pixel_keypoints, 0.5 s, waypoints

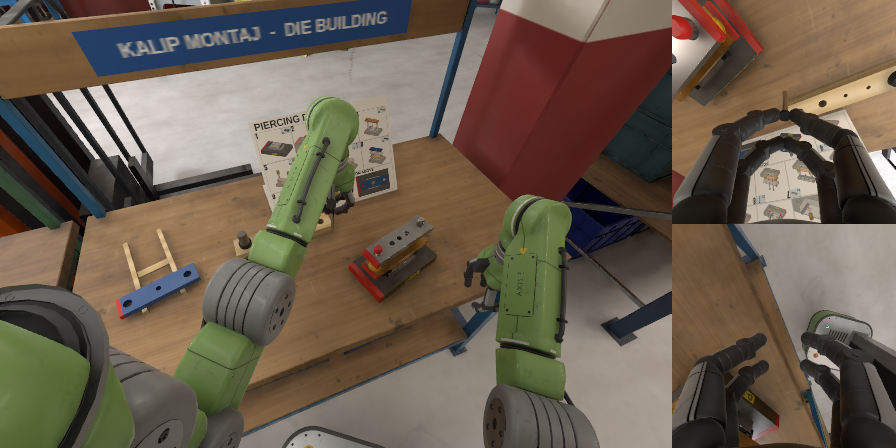R 331 159 686, 0 65 76, 2 76 -65, 38, tips 18 -26 146, 18 27 147, -18 27 147, -18 -27 147. L -7 -49 721, 0 48 88, -100 -4 2, 8, tips 19 12 146, 18 -12 146, -18 -6 145, -18 6 145. Base. Camera 705, 0 -64 -76

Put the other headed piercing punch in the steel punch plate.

R664559500639587497647617504t500500500i500500500m500500500r500500500 L589416436568468440576465448t500492497i500513494m500511495r500489495 B500500500
